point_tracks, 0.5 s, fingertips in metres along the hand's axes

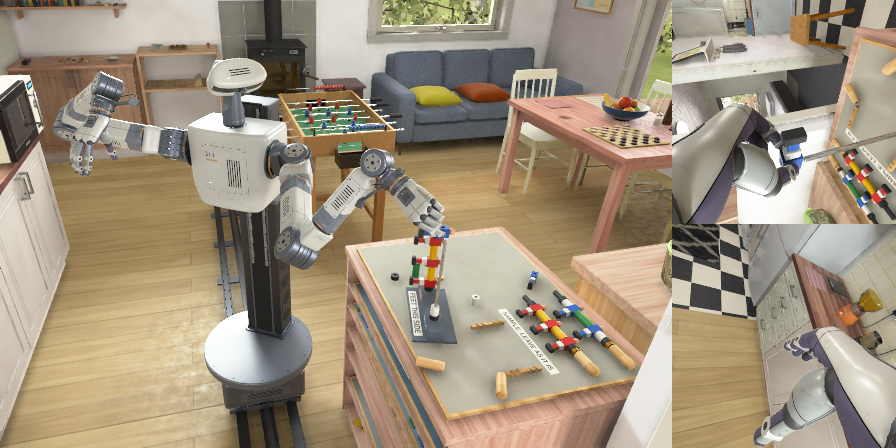R -684 -175 1453, -2 87 49, -33 46 -82, 96, tips 15 -12 123, 21 106 124, 4 106 125, -13 107 122, -28 104 102. L 251 14 1211, 77 52 36, -8 -49 87, 5, tips 16 -33 124, 16 -60 125, 7 -45 62, -10 -43 56, -22 -42 51. Base. Camera 932, 2 -87 -49
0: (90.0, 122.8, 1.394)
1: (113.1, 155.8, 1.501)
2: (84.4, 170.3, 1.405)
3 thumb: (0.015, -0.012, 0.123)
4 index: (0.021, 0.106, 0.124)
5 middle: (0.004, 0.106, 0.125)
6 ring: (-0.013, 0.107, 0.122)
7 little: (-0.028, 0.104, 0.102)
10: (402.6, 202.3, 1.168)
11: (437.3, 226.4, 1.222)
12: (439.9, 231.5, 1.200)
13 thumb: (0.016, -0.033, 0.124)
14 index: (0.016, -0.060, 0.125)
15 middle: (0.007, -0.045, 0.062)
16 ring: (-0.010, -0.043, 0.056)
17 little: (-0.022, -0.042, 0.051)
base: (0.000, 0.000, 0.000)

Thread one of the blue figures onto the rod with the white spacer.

0: (90.1, 122.7, 1.394)
1: (113.2, 155.8, 1.501)
2: (84.5, 170.2, 1.405)
10: (405.7, 211.7, 1.182)
11: (440.5, 235.8, 1.233)
12: (442.4, 240.0, 1.215)
13 thumb: (0.019, -0.059, 0.114)
14 index: (0.020, -0.035, 0.113)
16 ring: (-0.010, -0.042, 0.056)
17 little: (-0.021, -0.041, 0.051)
